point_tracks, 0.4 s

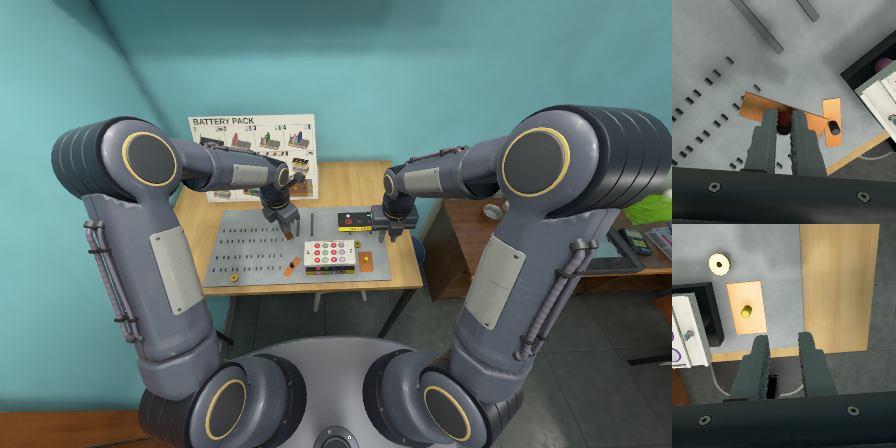R 145 39 715, 0 58 81, 100 -3 2, 23. L -154 10 771, 0 58 81, 71 57 -41, 10. Base. Camera 742, 0 -59 -81
0: (394.2, 210.2, 0.618)
1: (378.7, 237.1, 0.715)
2: (393.7, 236.6, 0.715)
10: (277.0, 200.5, 0.673)
11: (287.5, 229.2, 0.764)
12: (281.2, 223.4, 0.777)
base: (0.000, 0.000, 0.000)

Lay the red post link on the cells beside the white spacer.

10: (306.6, 212.3, 0.618)
11: (311.6, 241.5, 0.710)
12: (309.3, 235.8, 0.721)
